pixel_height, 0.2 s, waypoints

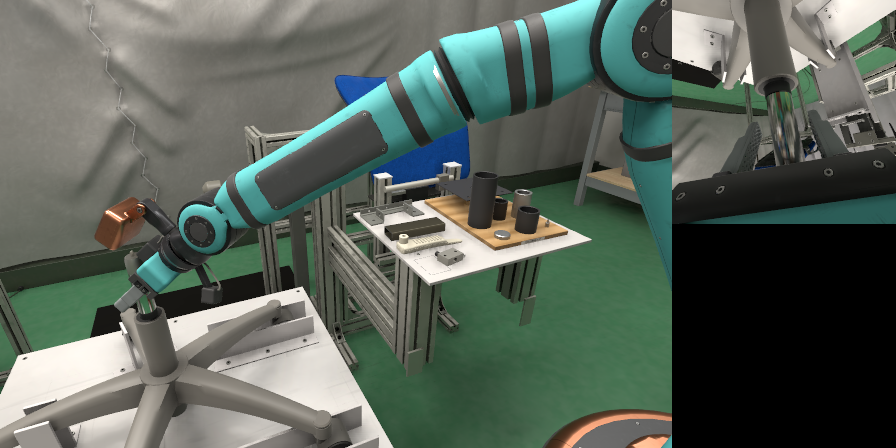R -351 386 566, -75 65 15, -20 -1 -98, 59. Base. Camera 471, -1 43 90, 100 3 0

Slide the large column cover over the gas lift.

R143287095500500500525
